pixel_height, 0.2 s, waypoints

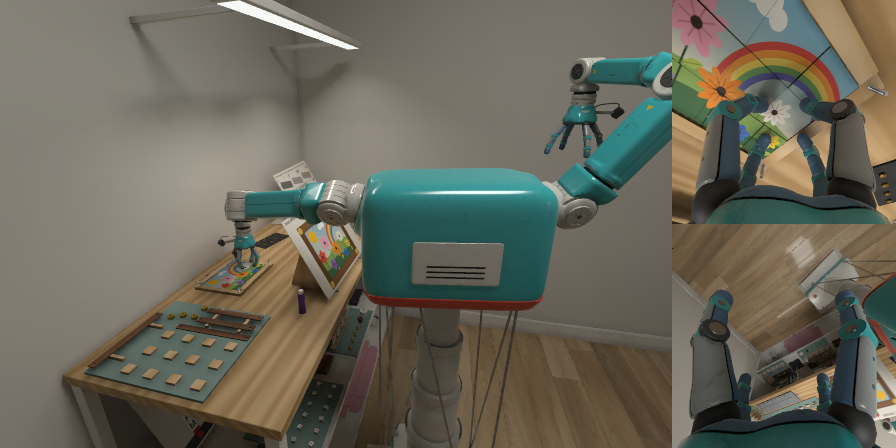R 693 190 1056, 0 100 0, -99 0 13, 126, tips 0 -73 123, 72 0 123, 0 72 123, -72 0 123. L -384 630 1281, -3 100 1, -95 -3 31, 49, tips 0 31 123, 31 0 123, 0 -31 123, -32 0 123. Base. Camera 654, -1 35 94, 100 4 0

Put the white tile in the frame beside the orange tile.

R573149464i500500500r500500500 L246259035500500500501t500500500i500500500m500499500r500500500 B500500500
